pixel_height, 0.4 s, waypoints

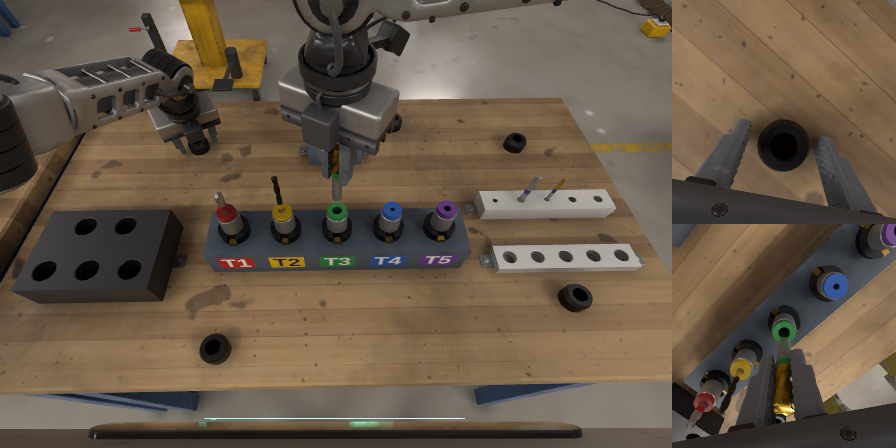R 2 312 281, 0 100 1, 87 0 -49, 14. L -298 500 531, -17 94 30, 87 0 50, 58. Base. Head 0 57. Camera 518, 0 84 54, 100 0 0

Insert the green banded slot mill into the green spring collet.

R336176192500500500486 L197141018 B500500500 E500500
